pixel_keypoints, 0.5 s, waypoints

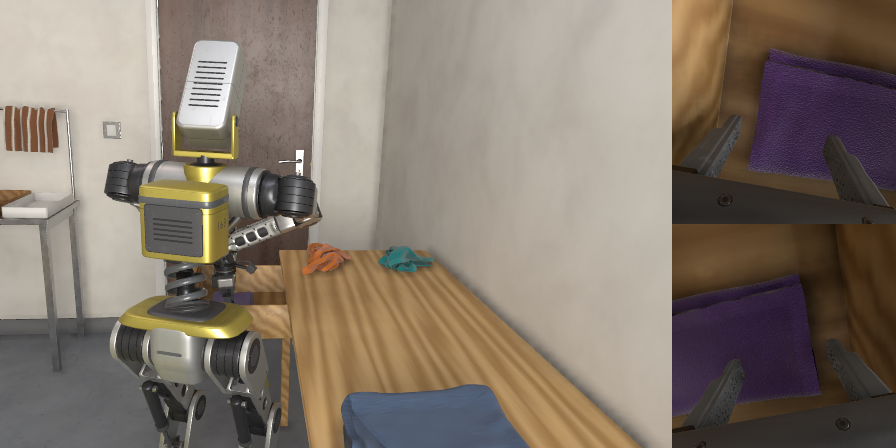R -342 268 1632, 4 96 29, 15 28 -95, 80. L -376 215 1839, 6 97 23, 15 22 -96, 79. Base. Camera 1363, 5 -97 -24

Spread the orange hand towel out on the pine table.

R381517478385563478383580477 L385491483387546482388534483 B500500500
